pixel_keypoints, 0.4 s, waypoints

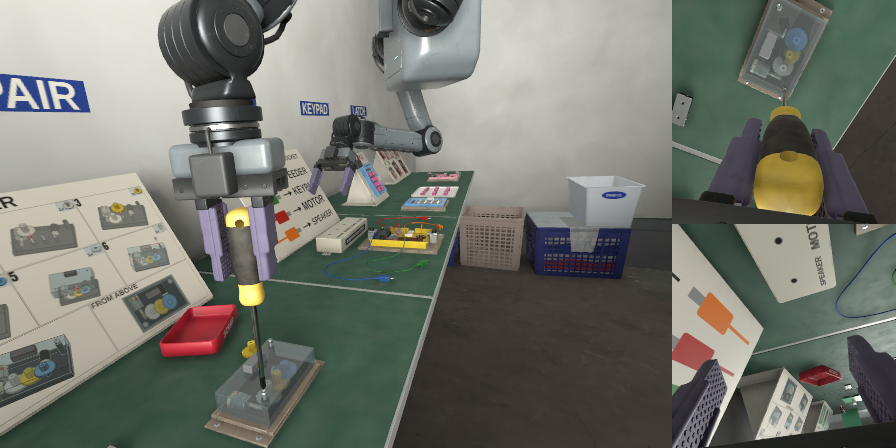R -23 -97 1001, -27 92 -30, 84 7 -53, 94. L -92 41 363, 7 96 25, 99 -3 -15, 36. Base. Camera 320, -7 -96 -25

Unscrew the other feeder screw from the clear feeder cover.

R502393500 L391380500418560505400559495 B500500500
